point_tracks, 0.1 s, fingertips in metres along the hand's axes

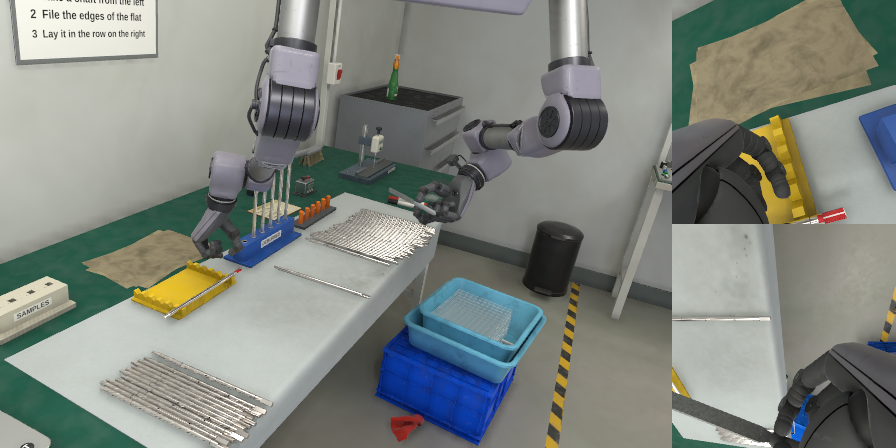R 176 -40 1222, -88 6 -46, -4 98 20, 0, tips 16 34 109, 21 52 110, 5 45 62, -12 43 55, -28 40 51. L -250 78 1268, 36 86 35, 92 -26 -30, 10, tips 16 -29 108, 22 -64 110, 5 -44 74, -11 -40 66, -27 -37 60. Base. Camera 646, 11 -92 -38
0: (457.3, 202.8, 1.277)
1: (415.0, 200.6, 1.220)
2: (414.4, 209.5, 1.224)
3 thumb: (0.016, 0.034, 0.109)
4 index: (0.021, 0.052, 0.110)
5 middle: (0.005, 0.045, 0.062)
6 ring: (-0.012, 0.043, 0.055)
7 little: (-0.028, 0.040, 0.051)
10: (202.4, 211.5, 1.226)
11: (231.4, 255.5, 1.264)
12: (220.3, 258.6, 1.273)
13 thumb: (0.016, -0.029, 0.108)
14 index: (0.022, -0.064, 0.110)
15 middle: (0.005, -0.044, 0.074)
16 ring: (-0.011, -0.040, 0.066)
17 little: (-0.027, -0.037, 0.060)
base: (0.000, 0.000, 0.000)

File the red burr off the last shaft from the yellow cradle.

0: (457.3, 202.8, 1.277)
1: (415.1, 200.7, 1.220)
2: (414.4, 209.6, 1.224)
3 thumb: (0.019, 0.046, 0.102)
4 index: (0.020, 0.041, 0.103)
10: (206.9, 209.8, 1.234)
11: (230.9, 257.3, 1.260)
12: (219.3, 260.1, 1.267)
13 thumb: (0.015, -0.028, 0.108)
14 index: (0.023, -0.064, 0.109)
15 middle: (0.005, -0.043, 0.075)
17 little: (-0.027, -0.038, 0.060)
